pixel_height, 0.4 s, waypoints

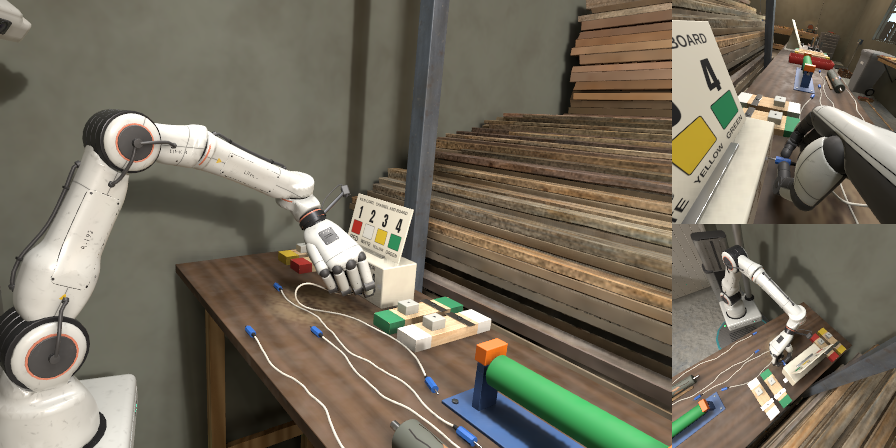R 82 412 1018, 39 91 16, 39 -1 -92, 0, tips 22 51 155, 26 78 157, 9 64 89, -15 61 80, -31 59 72. Base. Camera 443, 1 24 97, 100 -5 0

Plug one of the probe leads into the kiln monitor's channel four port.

R363293031500500500501t504520490i504481489m500500500r500500500l501500501 B500500500
